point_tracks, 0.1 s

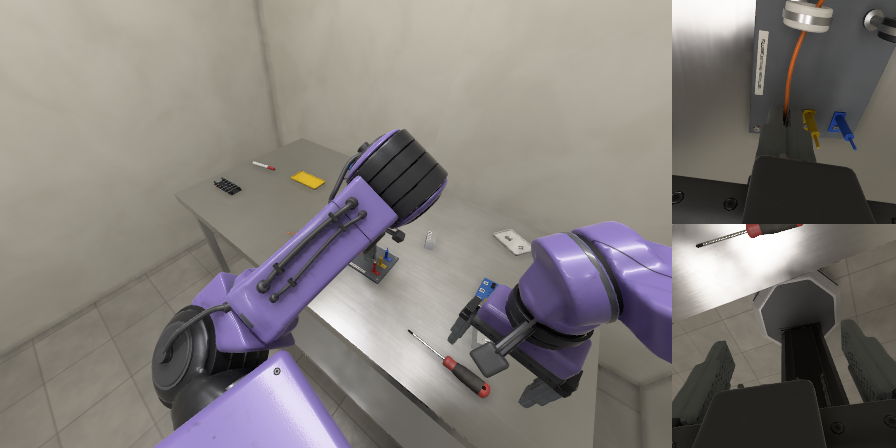R 221 197 356, 0 74 67, 64 51 -57, 94. L 104 101 769, 12 72 68, 67 -56 48, 4. Base. Camera 653, 0 -74 -67
0: (534.5, 320.8, 0.276)
1: (453.1, 330.6, 0.389)
2: (533.1, 397.2, 0.324)
10: (367.6, 228.2, 0.687)
11: (371.0, 253.3, 0.775)
12: (366.3, 258.2, 0.763)
base: (0.000, 0.000, 0.000)

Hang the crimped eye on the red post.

0: (534.4, 320.8, 0.276)
1: (453.0, 330.6, 0.389)
2: (532.9, 397.2, 0.324)
10: (367.4, 230.6, 0.693)
11: (370.4, 255.6, 0.780)
12: (366.5, 259.7, 0.770)
